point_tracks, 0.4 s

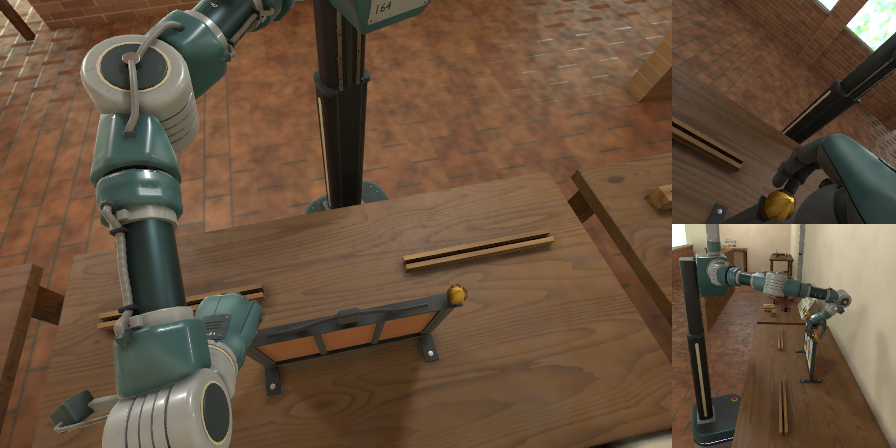R -148 163 487, 2 49 87, -9 -87 49, 32, tips 15 23 125, 24 70 126, 7 70 126, -10 40 66, -22 39 60. Base. Camera 775, -3 -50 -87
0: (201.2, 316.4, 0.382)
1: (230.8, 356.1, 0.474)
2: (232.8, 318.7, 0.499)
3: (0.015, 0.023, 0.125)
4: (0.024, 0.070, 0.126)
5: (0.007, 0.070, 0.126)
6: (-0.010, 0.040, 0.066)
7: (-0.022, 0.039, 0.060)
base: (0.000, 0.000, 0.000)

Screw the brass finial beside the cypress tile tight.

0: (201.2, 315.3, 0.384)
1: (231.1, 353.9, 0.476)
2: (233.2, 320.4, 0.499)
3: (0.015, 0.027, 0.125)
4: (0.024, 0.065, 0.126)
5: (0.007, 0.067, 0.126)
6: (-0.010, 0.041, 0.065)
7: (-0.021, 0.039, 0.060)
